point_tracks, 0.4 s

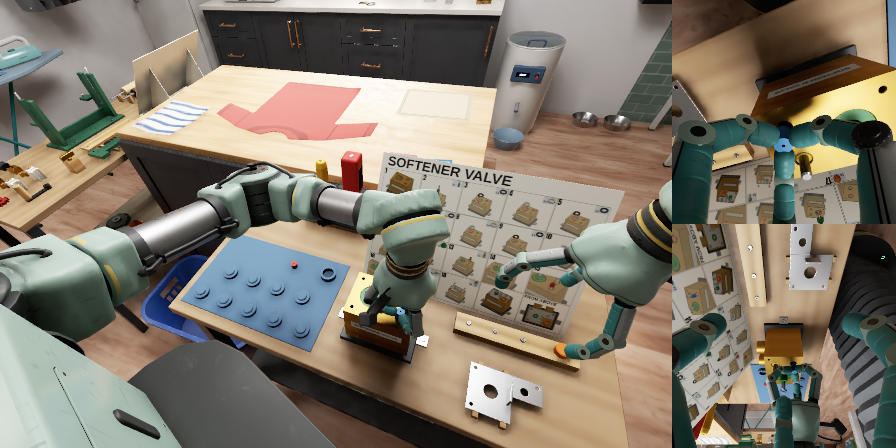R 289 105 434, -18 60 78, -79 39 -48, 110, tips 0 -63 147, 55 31 147, -55 31 147. L 114 161 569, 8 69 72, -97 -10 21, 10, tips 0 13 131, 12 -6 132, -11 -6 131. Base. Camera 651, -8 -69 -72
0: (627.7, 254.0, 0.341)
1: (569.7, 277.8, 0.465)
2: (524.5, 326.4, 0.403)
3: (0.000, -0.063, 0.147)
4: (0.055, 0.031, 0.147)
5: (-0.055, 0.031, 0.147)
10: (403.9, 274.7, 0.483)
11: (390.6, 312.2, 0.572)
12: (407.7, 314.9, 0.566)
13: (0.000, 0.013, 0.131)
14: (0.012, -0.006, 0.132)
15: (-0.011, -0.006, 0.131)
base: (0.000, 0.000, 0.000)

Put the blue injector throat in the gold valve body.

0: (627.4, 253.9, 0.341)
1: (569.6, 277.8, 0.465)
2: (524.4, 326.3, 0.403)
4: (0.055, 0.031, 0.146)
5: (-0.055, 0.031, 0.146)
10: (403.5, 276.9, 0.488)
11: (393.2, 314.2, 0.576)
12: (404.5, 316.0, 0.572)
13: (0.000, 0.009, 0.129)
14: (0.007, -0.003, 0.128)
15: (-0.005, -0.003, 0.127)
